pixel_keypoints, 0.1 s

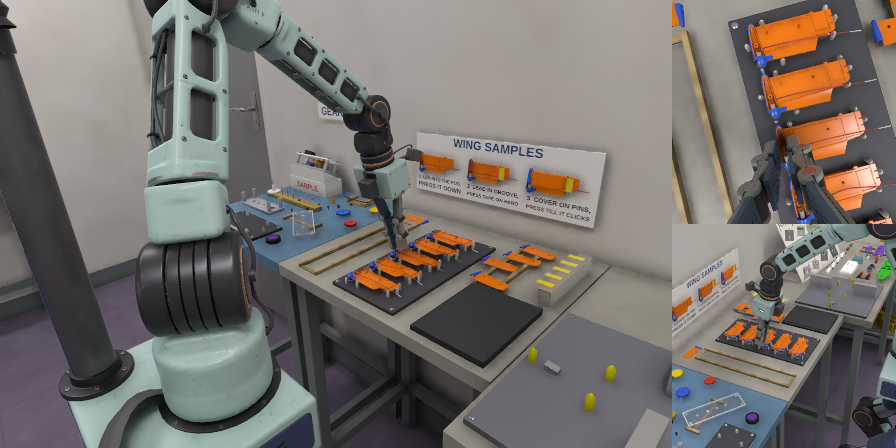R 131 35 902, 27 84 46, 64 20 -74, 10. Base. Camera 423, -7 -92 -38

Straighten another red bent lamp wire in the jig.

R549443495555514498567520493 B500500500
